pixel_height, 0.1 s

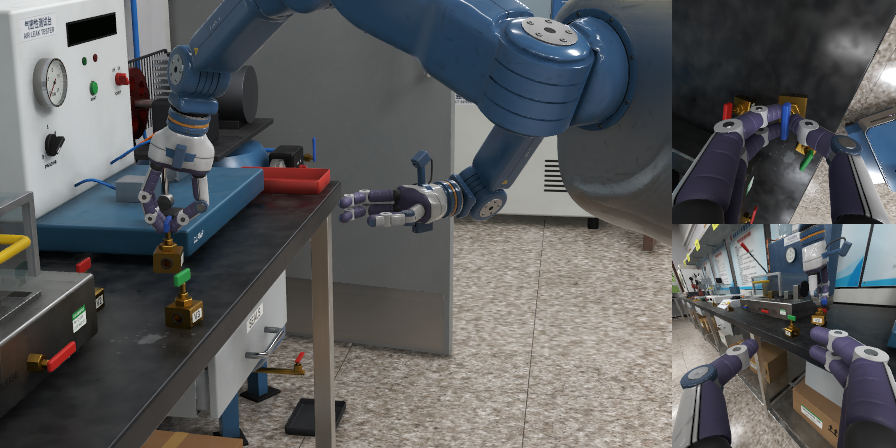R 32 443 1648, -83 0 -55, -55 0 83, 57, tips 0 -38 146, 12 37 146, -12 37 146. L -257 433 1595, -26 96 11, 96 26 2, 2, tips 0 12 144, 12 -7 146, -12 -6 146. Camera 561, 0 27 96, 100 2 0

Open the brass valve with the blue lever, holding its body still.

R361213120500500500501t500500500i500500500m500500500 L203208146499526493498t500470481i500524486m500524486
